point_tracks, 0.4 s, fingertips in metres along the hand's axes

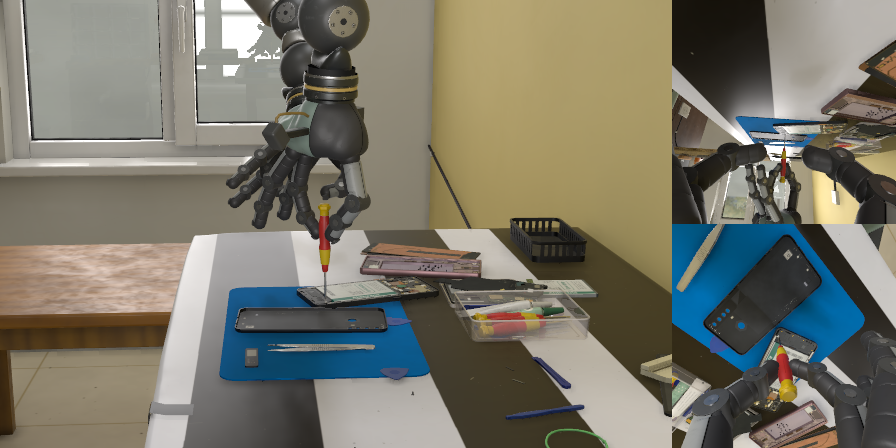R -13 3 1123, -5 96 29, -80 -21 56, 5, tips 0 -12 144, 23 78 145, 0 11 146, -23 78 145. L -36 -36 1350, 4 84 -54, 100 -1 5, 29, tips 0 25 129, 23 -102 129, 0 -22 131, -23 -103 129. Base. Camera 1051, 0 -97 -22
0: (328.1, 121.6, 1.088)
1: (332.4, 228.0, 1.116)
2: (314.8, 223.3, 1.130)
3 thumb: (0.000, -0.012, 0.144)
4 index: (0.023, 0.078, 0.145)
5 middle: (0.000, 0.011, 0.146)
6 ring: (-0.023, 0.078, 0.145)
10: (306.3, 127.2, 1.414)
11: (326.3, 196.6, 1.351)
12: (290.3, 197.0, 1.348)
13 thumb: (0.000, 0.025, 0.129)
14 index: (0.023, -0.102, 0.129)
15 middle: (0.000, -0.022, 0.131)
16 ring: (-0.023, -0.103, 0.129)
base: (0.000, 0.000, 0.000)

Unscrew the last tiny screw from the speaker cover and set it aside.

0: (334.4, 123.0, 1.097)
1: (333.8, 228.0, 1.127)
2: (317.0, 227.8, 1.120)
3 thumb: (0.000, 0.007, 0.134)
5 middle: (0.000, -0.018, 0.131)
10: (306.4, 127.1, 1.414)
11: (326.5, 196.6, 1.351)
12: (290.4, 196.9, 1.349)
15 middle: (0.000, -0.022, 0.130)
16 ring: (-0.023, -0.102, 0.130)
